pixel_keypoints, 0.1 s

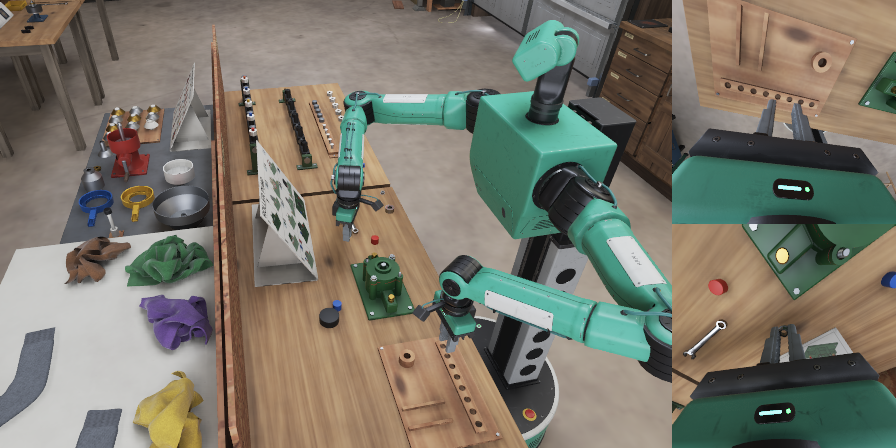R 35 34 1533, -1 78 62, -26 60 -76, 12. L 256 271 1151, 0 78 62, -27 -60 75, 24. Base. Camera 1083, 1 -78 -62

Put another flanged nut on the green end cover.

R518471475516516473518523479 L617621500
